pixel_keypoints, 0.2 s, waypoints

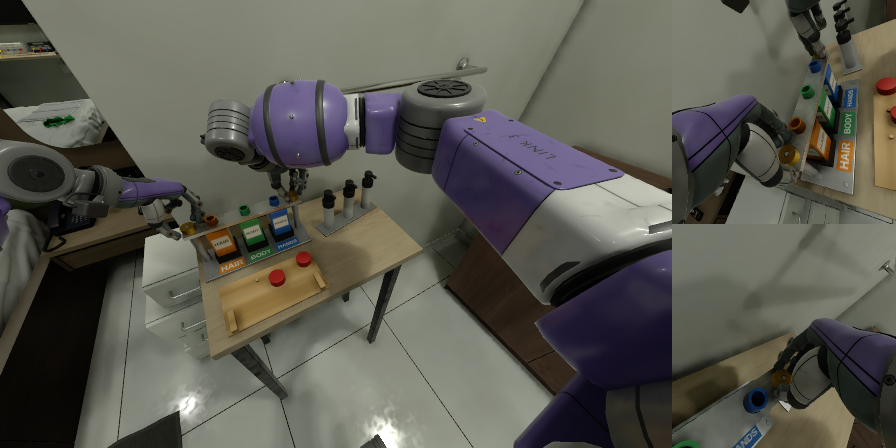R -110 -77 546, 2 68 73, 53 -63 57, 18, tips 12 30 123, 24 61 125, 4 64 125, -11 43 56. L -313 3 466, 2 68 73, -38 68 -62, 36, tips 15 -21 124, 24 -72 125, 6 -72 125, -10 -40 66. Base. Head -29 45. Camera 457, 0 -71 -70

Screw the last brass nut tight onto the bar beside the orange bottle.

R444383498451455506457448490t509524491i497488495m501486493r500500500 L314429499338517495361486504t500503500i500497500m500497500r500500500 B500500500
